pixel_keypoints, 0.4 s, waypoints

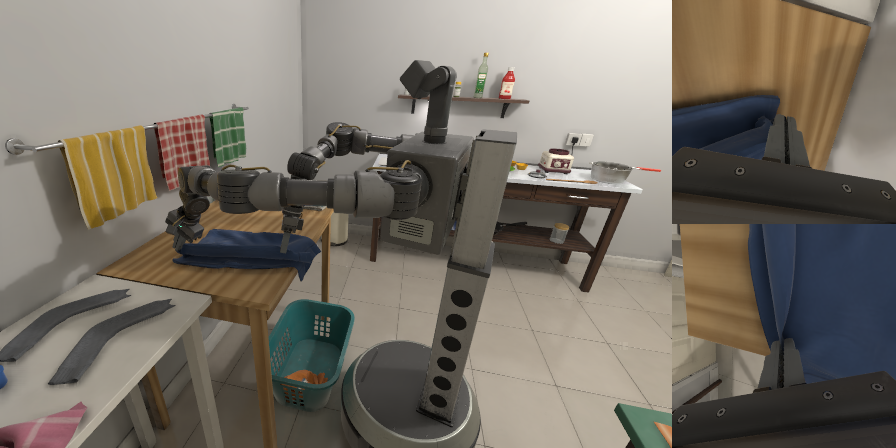R -178 85 1112, -23 96 15, -14 -19 97, 3. L -531 72 1095, -49 71 50, -79 -61 10, 2. Base. Camera 714, 2 -91 -42

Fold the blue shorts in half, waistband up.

R454494500447546498447542507 L349506505339543504341546505 B500500500
